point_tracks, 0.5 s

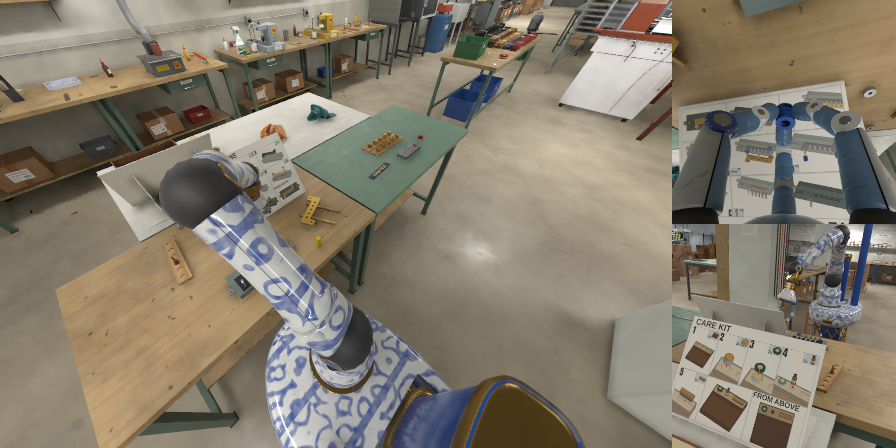R -297 -36 834, -20 38 90, -98 -4 -20, 15, tips 0 -15 146, 14 9 146, -12 7 146. Base. Camera 761, 0 -65 -76
0: (250.6, 197.9, 0.726)
1: (260.0, 213.6, 0.837)
2: (250.3, 213.2, 0.830)
3: (0.000, -0.015, 0.146)
4: (0.014, 0.009, 0.146)
5: (-0.012, 0.007, 0.146)
base: (0.000, 0.000, 0.000)

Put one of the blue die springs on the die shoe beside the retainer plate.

0: (243.7, 206.1, 0.677)
1: (251.8, 222.2, 0.787)
2: (245.8, 222.3, 0.782)
3: (0.000, -0.010, 0.144)
4: (0.006, 0.003, 0.142)
5: (-0.006, 0.005, 0.144)
base: (0.000, 0.000, 0.001)
